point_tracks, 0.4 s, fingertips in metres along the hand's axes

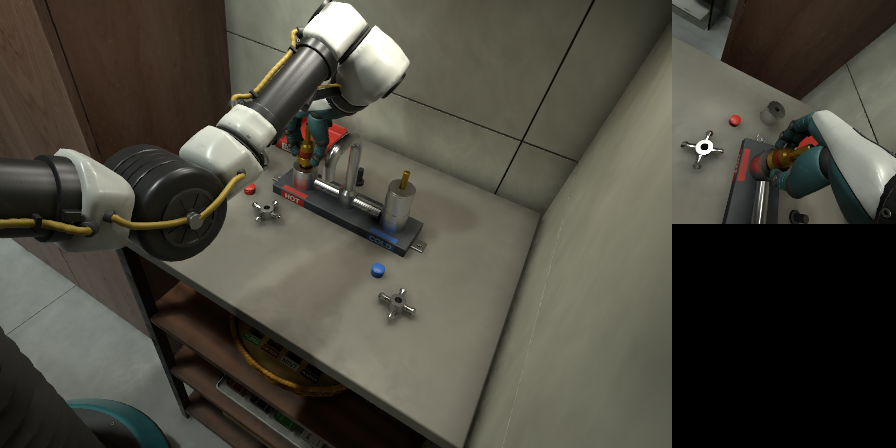R -51 -123 709, -11 70 70, -66 -58 48, 26, tips 14 26 124, 24 67 125, 6 67 125, -11 43 56, -22 42 51. Base. Camera 500, 11 -71 -70
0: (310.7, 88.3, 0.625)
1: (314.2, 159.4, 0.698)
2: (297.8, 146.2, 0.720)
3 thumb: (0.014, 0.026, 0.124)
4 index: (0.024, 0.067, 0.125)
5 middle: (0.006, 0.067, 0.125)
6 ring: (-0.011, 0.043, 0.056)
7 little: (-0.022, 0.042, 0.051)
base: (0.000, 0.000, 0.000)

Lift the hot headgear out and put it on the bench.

0: (312.3, 68.7, 0.603)
1: (312.6, 142.2, 0.679)
2: (301.3, 133.3, 0.694)
3 thumb: (0.015, 0.043, 0.119)
4 index: (0.022, 0.059, 0.123)
5 middle: (0.006, 0.059, 0.122)
6 ring: (-0.011, 0.043, 0.055)
7 little: (-0.021, 0.041, 0.051)
